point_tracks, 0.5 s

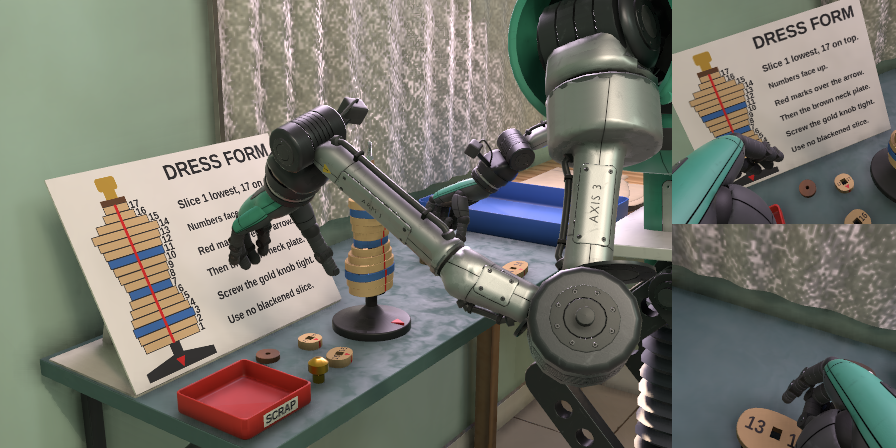R 192 35 1572, -24 97 -3, -71 -16 68, 41, tips 15 8 125, 15 85 125, 6 43 74, -10 41 66, -22 39 59. L -53 43 1046, 26 80 54, 79 15 -60, 96, tips 15 12 123, 21 -106 124, 4 -106 125, -13 -107 122, -28 -104 102. Camera 496, -2 -96 -27
0: (453.3, 179.5, 1.576)
1: (451.0, 244.6, 1.552)
2: (425.1, 238.9, 1.593)
3: (0.015, 0.008, 0.125)
4: (0.015, 0.085, 0.125)
5: (0.006, 0.043, 0.074)
6: (-0.010, 0.041, 0.066)
7: (-0.022, 0.039, 0.059)
10: (263.4, 177.2, 0.981)
11: (329.2, 265.8, 1.012)
12: (258.4, 249.3, 1.081)
13: (0.015, 0.012, 0.123)
14: (0.021, -0.106, 0.124)
15: (0.004, -0.106, 0.125)
16: (-0.013, -0.107, 0.122)
17: (-0.028, -0.104, 0.102)

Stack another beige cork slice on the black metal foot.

0: (452.7, 187.9, 1.580)
1: (447.9, 252.3, 1.560)
2: (427.0, 247.5, 1.594)
3: (0.015, 0.014, 0.125)
4: (0.015, 0.075, 0.125)
5: (0.007, 0.043, 0.074)
7: (-0.021, 0.039, 0.060)
10: (263.3, 177.0, 0.981)
11: (329.1, 265.6, 1.012)
12: (258.3, 249.1, 1.081)
